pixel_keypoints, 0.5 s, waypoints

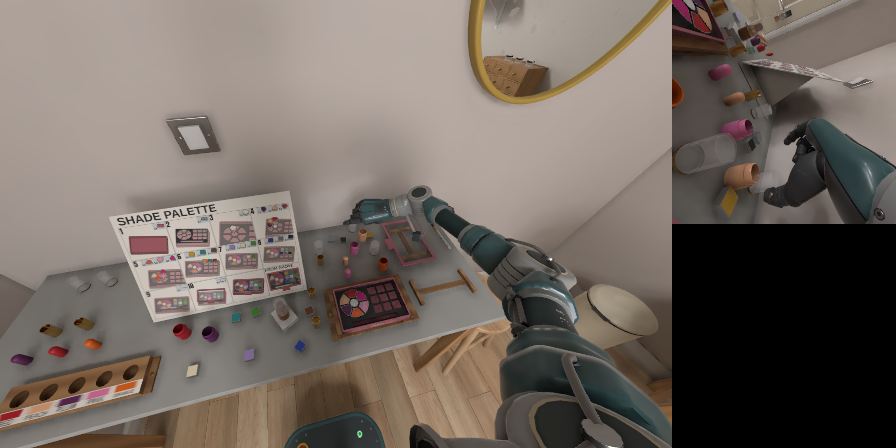R 72 -4 775, -47 24 85, -88 1 -48, 48, tips 15 3 125, 15 90 126, 6 43 74, -10 40 66, -21 39 60. Base. Camera 630, 0 -69 -72

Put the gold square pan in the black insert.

R537457475535494453522492489t500518500i500485500m500500500l500500500 B500500500
